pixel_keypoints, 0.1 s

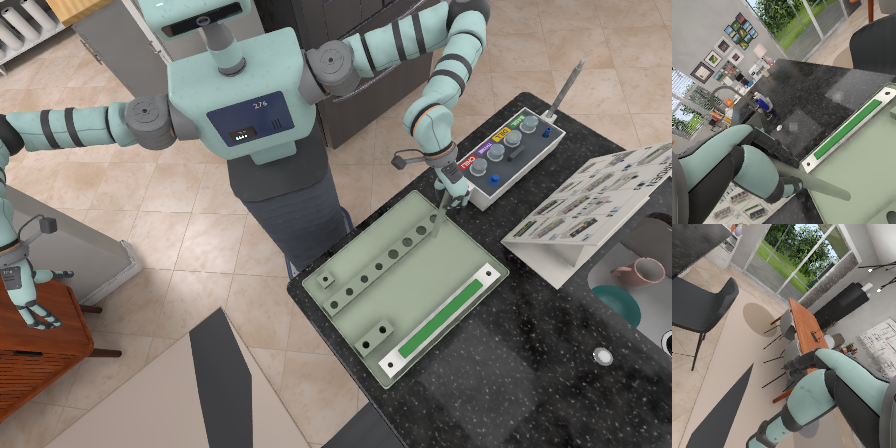R -548 149 668, 14 42 90, 7 90 -43, 81, tips 13 -10 103, 18 89 104, 3 90 105. L 248 -48 748, 11 43 90, -67 -63 39, 9, tips 12 -23 105, 21 -43 105, 5 -47 105. Base. Camera 1904, -13 -42 -90

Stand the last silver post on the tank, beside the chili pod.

R165586500 L634391515617436511625443516t501480493i497507496m499507496 B500500500
